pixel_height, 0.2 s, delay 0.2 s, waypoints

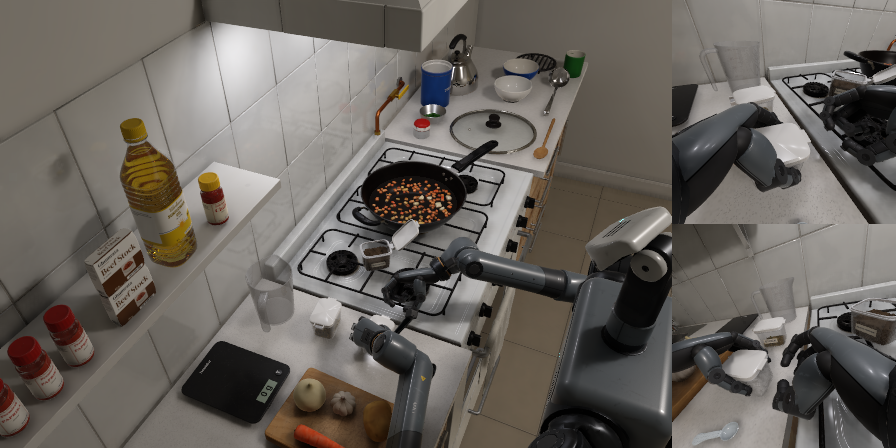R 93 1113 962, -40 62 -67, -86 -1 51, 9, tips 17 29 108, 26 64 109, 6 44 75, -13 40 67. L 44 1132 907, 32 80 51, 85 0 -53, 50, tips 17 -14 124, 27 -79 125, 6 -81 125, -16 -81 121. Camera 1171, -4 65 76, 100 6 0

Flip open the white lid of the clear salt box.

R397310055500500500501t500500500i500501500m500500500r500500500 L378332039501500500485t503465491i498520496m500515497r500505499
